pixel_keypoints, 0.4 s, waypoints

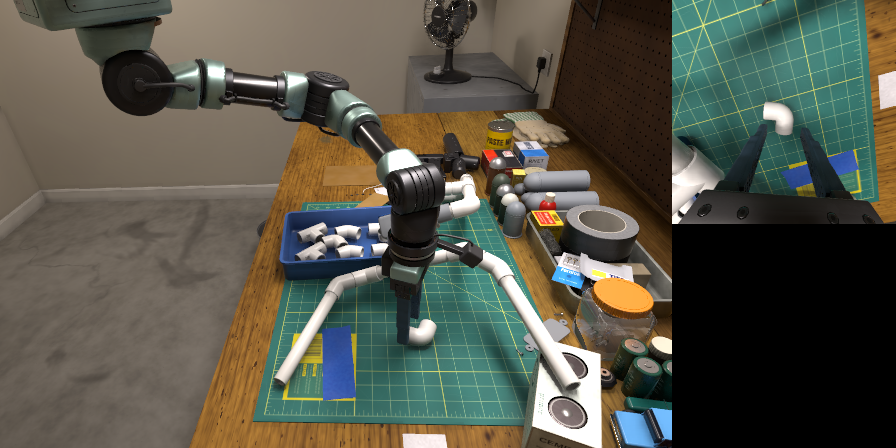R 115 158 706, 5 84 54, -41 51 -75, 48. Camera 563, -5 -84 -54

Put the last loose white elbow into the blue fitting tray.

R573578519576641517564685519
